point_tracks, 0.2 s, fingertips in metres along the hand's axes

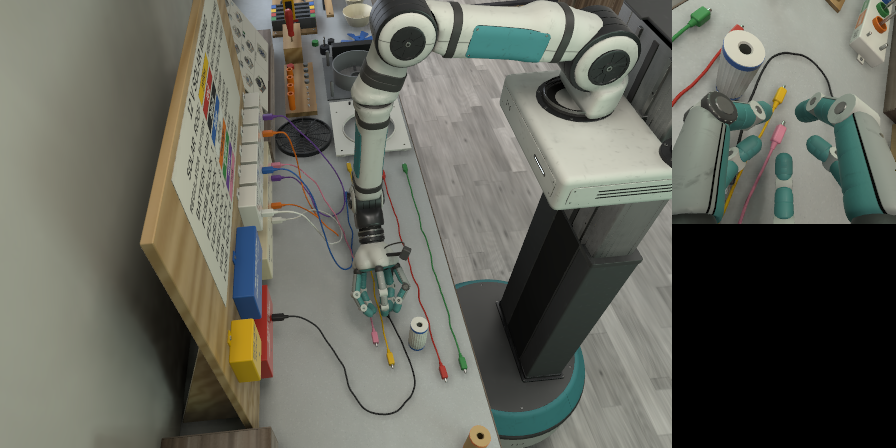R 104 189 1111, 14 99 -4, -95 15 26, 46, tips 0 -31 147, 29 -10 147, 18 25 147, -18 25 146, -29 -10 146. Base. Camera 1059, -5 -65 -76
0: (373.2, 254.2, 1.115)
1: (395.4, 305.4, 1.102)
2: (366.8, 308.5, 1.119)
3 thumb: (0.000, -0.031, 0.147)
4 index: (0.029, -0.010, 0.147)
5 middle: (0.018, 0.025, 0.147)
6 ring: (-0.018, 0.025, 0.146)
7 little: (-0.029, -0.010, 0.146)
base: (0.000, 0.000, 0.000)

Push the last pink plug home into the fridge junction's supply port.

0: (363.0, 269.0, 1.121)
1: (389.4, 317.6, 1.111)
2: (361.5, 323.3, 1.124)
3 thumb: (0.000, -0.030, 0.147)
4 index: (0.030, -0.009, 0.147)
6 ring: (-0.018, 0.024, 0.146)
